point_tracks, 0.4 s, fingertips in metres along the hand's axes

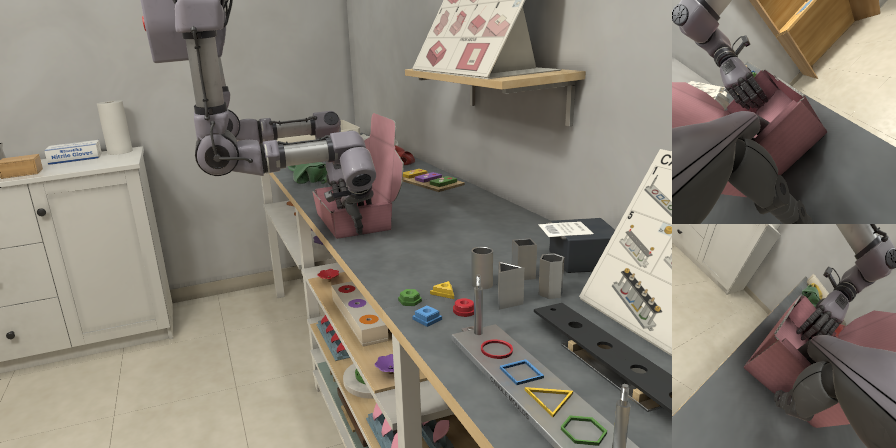R 58 14 1458, 24 88 40, -24 -35 91, 11, tips 15 42 122, 22 68 124, 5 68 124, -13 68 121, -32 68 109. L 14 -60 1684, 19 93 32, -17 -30 94, 96, tips 15 12 123, 25 -99 126, 5 -106 125, -16 -106 122, -39 -101 104. Base. Camera 1318, -8 -94 -33
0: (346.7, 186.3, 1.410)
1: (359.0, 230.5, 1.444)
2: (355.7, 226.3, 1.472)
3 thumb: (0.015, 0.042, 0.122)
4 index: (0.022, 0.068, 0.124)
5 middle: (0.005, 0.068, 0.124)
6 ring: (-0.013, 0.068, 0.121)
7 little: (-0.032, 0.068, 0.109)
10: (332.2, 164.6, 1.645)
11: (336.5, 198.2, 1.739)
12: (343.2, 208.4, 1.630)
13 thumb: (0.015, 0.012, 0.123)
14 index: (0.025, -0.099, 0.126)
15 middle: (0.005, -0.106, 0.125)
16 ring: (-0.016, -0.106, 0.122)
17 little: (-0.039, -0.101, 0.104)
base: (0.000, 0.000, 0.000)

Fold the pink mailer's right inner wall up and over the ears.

0: (347.3, 186.4, 1.405)
1: (358.4, 229.1, 1.451)
2: (356.2, 225.9, 1.469)
3 thumb: (0.019, 0.067, 0.110)
4 index: (0.022, 0.058, 0.121)
5 middle: (0.005, 0.065, 0.123)
6 ring: (-0.013, 0.063, 0.120)
7 little: (-0.033, 0.067, 0.109)
10: (331.8, 166.8, 1.646)
11: (335.9, 199.4, 1.742)
12: (342.8, 210.8, 1.634)
14 index: (0.024, -0.092, 0.128)
17 little: (-0.040, -0.102, 0.104)
